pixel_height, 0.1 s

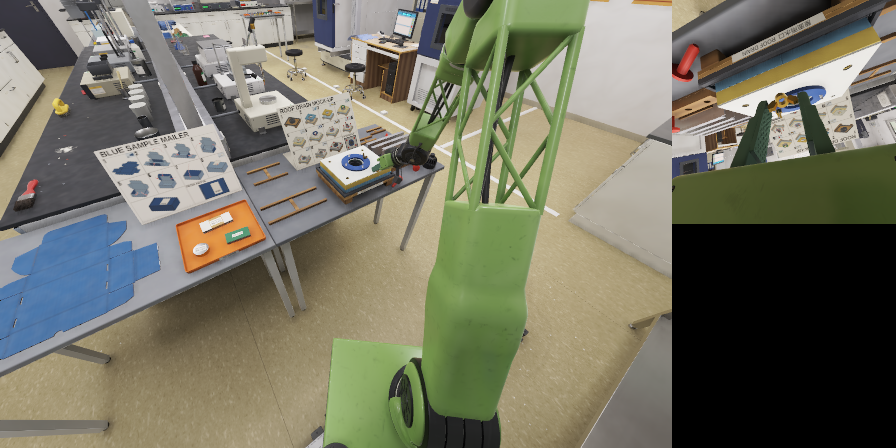R 175 562 806, -38 74 56, -88 -10 -47, 35. Base. Head 5 49. Camera 704, 0 75 66, 100 0 0

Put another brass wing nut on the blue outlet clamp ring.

R374167142490499496495 B500500500
